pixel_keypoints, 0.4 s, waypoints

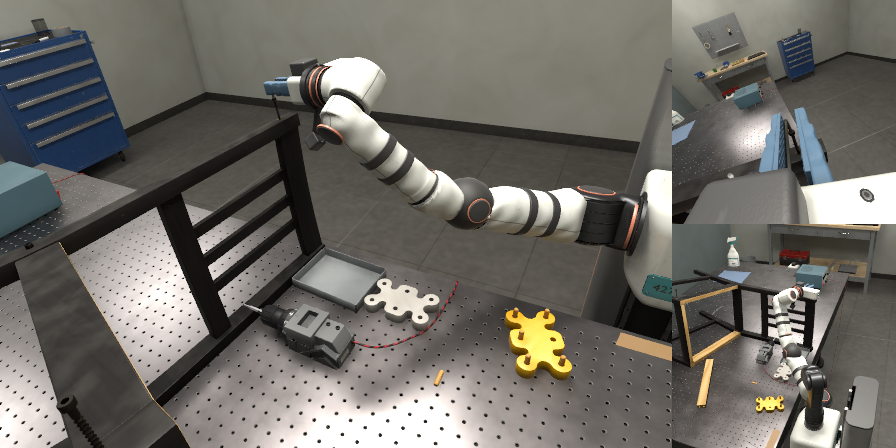R -112 -244 793, -70 -21 68, 69 -47 56, 15. Camera 627, -10 -82 -56

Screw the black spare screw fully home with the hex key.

R481298510428299506443290506
